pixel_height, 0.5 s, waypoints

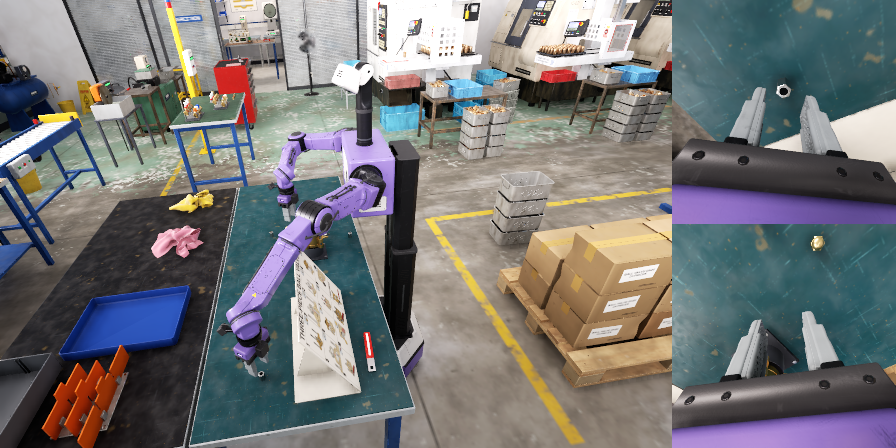R -258 851 1364, -1 100 0, 36 0 93, 40. L -283 914 641, 0 100 1, 48 0 88, 40. Base. Camera 982, -3 55 83, 100 6 0

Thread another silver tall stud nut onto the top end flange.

R274222083501407501500 L258364067500500500500 B500500500
